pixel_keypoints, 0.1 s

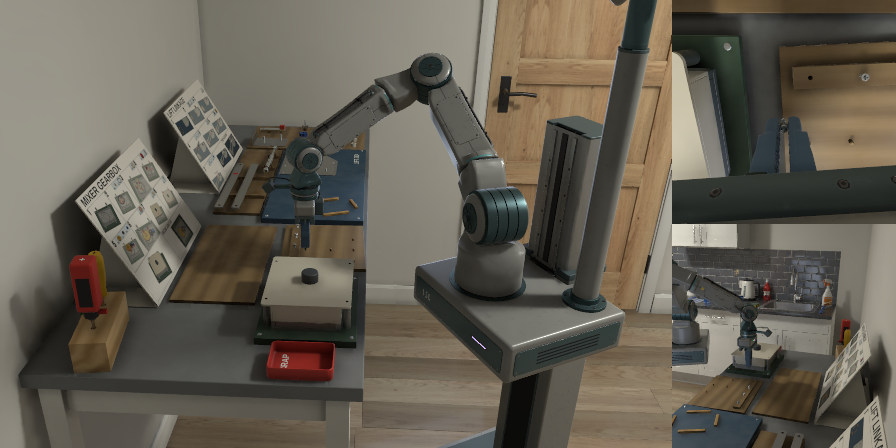R -76 42 1651, -1 90 44, -4 -44 90, 8. Base. Camera 842, 1 -90 -44

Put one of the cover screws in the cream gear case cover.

R483458475484529478484523474
